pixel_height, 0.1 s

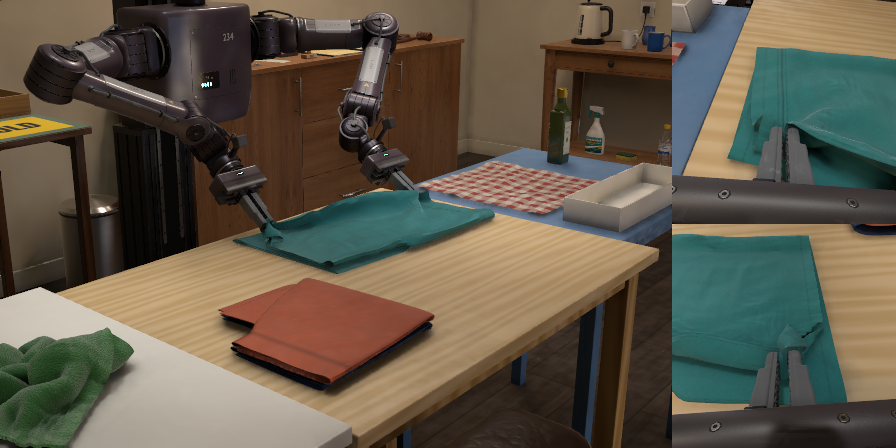R -149 543 1730, 57 65 -50, -66 0 -75, 9. L 170 546 1936, 63 53 -57, -67 0 -75, 3. Base. Camera 582, 0 30 95, 100 1 0

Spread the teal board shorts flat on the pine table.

R261221035499500501496 L411193035500500500497 B500500500
